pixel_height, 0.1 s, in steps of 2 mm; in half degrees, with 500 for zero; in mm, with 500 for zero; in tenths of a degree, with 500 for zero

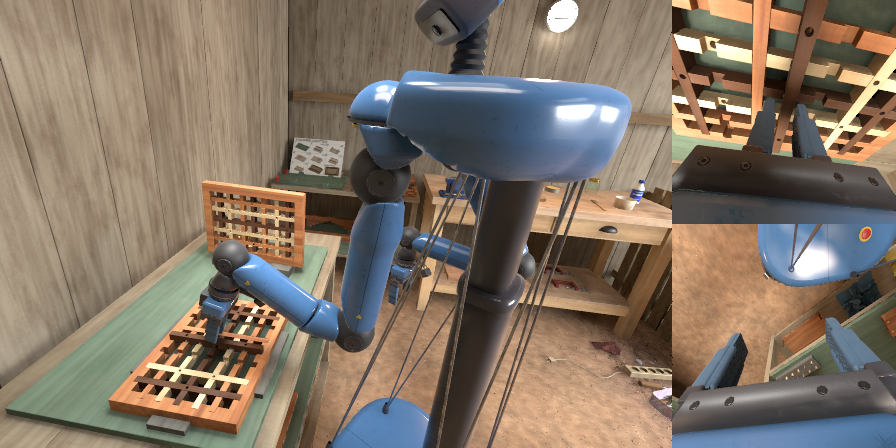R 268 672 995, 0 100 0, -62 0 -78, 94. L -263 569 642, -25 97 5, -15 1 -99, 24. Base. Camera 1472, 2 38 92, 100 -6 0

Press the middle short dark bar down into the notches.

R399293400 L216329450500500500500
